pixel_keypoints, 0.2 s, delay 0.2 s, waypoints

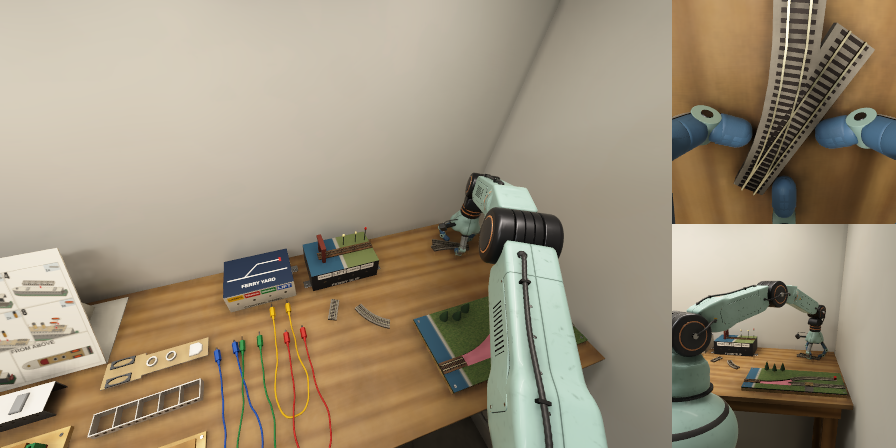R 427 75 922, 0 73 68, 21 -67 71, 47, tips 0 -32 133, 27 16 132, -27 16 132. Base. Camera 682, 0 -73 -68

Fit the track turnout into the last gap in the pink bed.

R629493499618538503616521495t500504499i496497500m504497500 B500500500
